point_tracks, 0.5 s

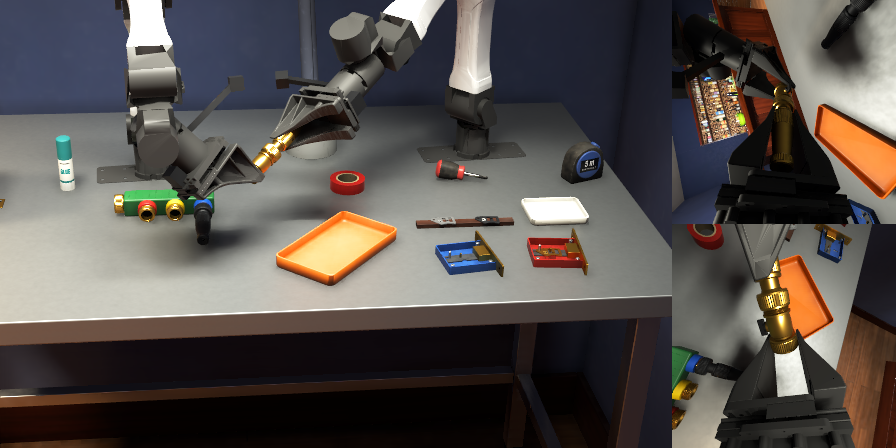R -129 -76 1727, 66 60 44, 54 2 -84, 31. L -87 -133 1762, -58 70 -42, 41 69 60, 24. Camera 873, 2 -88 -47
0: (195.6, 123.7, 1.674)
1: (243.5, 174.0, 1.749)
2: (259.4, 173.5, 1.706)
10: (323.8, 89.0, 1.812)
11: (285.6, 148.8, 1.775)
12: (273.4, 128.2, 1.749)

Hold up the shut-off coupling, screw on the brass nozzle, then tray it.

0: (195.7, 123.1, 1.674)
1: (245.9, 172.7, 1.744)
2: (258.6, 172.2, 1.710)
10: (327.0, 89.3, 1.810)
11: (290.7, 144.0, 1.755)
12: (273.5, 133.9, 1.766)
